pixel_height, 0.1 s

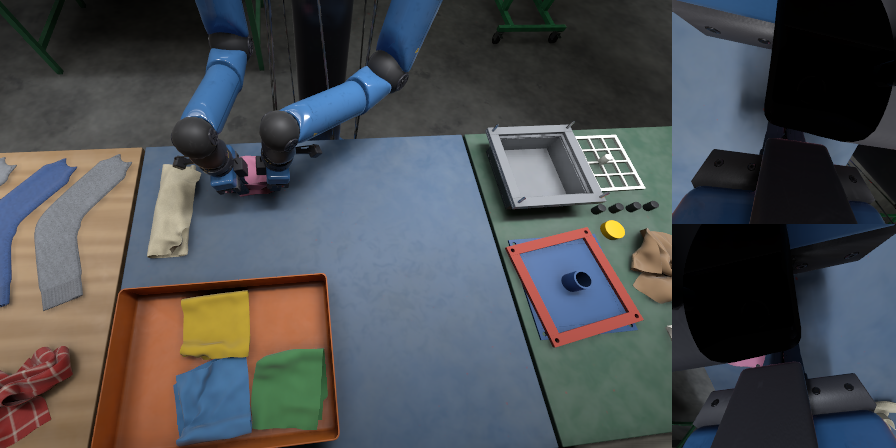R -201 686 382, 15 98 10, 15 7 -99, 7. L -119 686 395, -17 98 5, -15 -8 99, 8. Base. Camera 704, 5 92 39, 100 -6 0

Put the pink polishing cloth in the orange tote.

R241186026495499500499 L273182026495499500496
